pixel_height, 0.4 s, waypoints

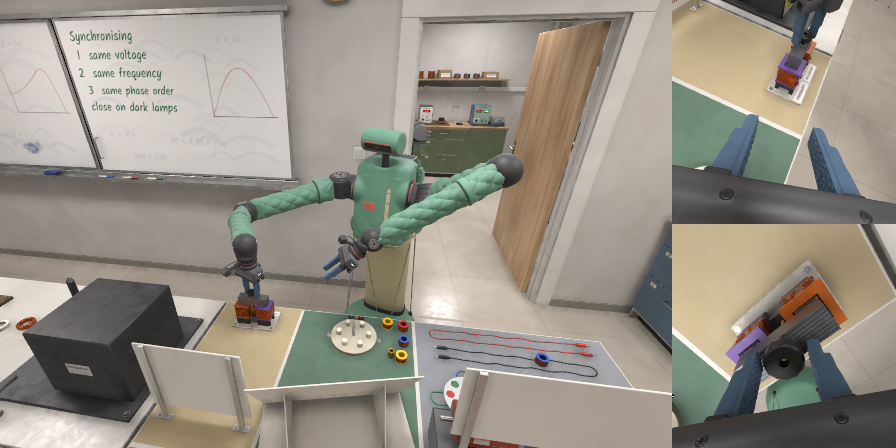R -325 787 993, 0 100 1, -81 0 58, 45. L -36 694 992, -79 62 -7, -9 0 100, 50. Base. Camera 933, 0 45 89, 100 1 0

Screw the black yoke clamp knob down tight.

R251291147500401500500 L326271238500501500500 B500500500
